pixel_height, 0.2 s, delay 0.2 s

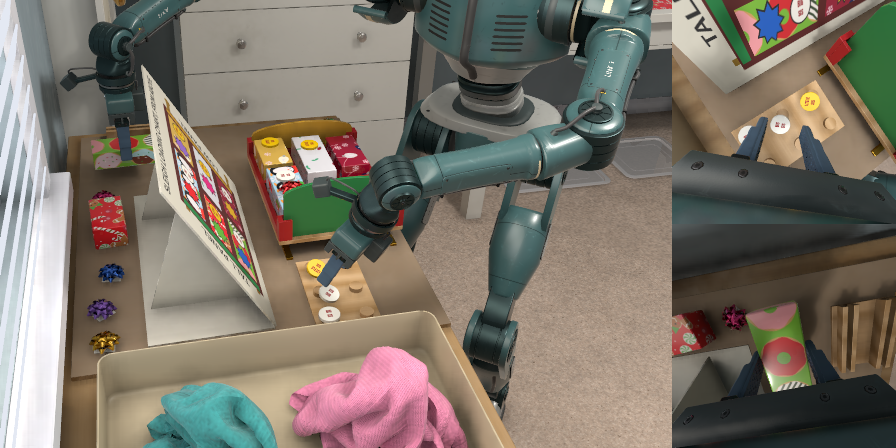R -378 734 1318, 0 100 -1, -30 1 95, 55. L 25 743 963, -37 90 23, 51 -1 86, 45. Base. Camera 817, 2 56 83, 100 -4 0

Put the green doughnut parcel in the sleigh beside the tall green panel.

R170119130500467499491 L334267074 B500500500
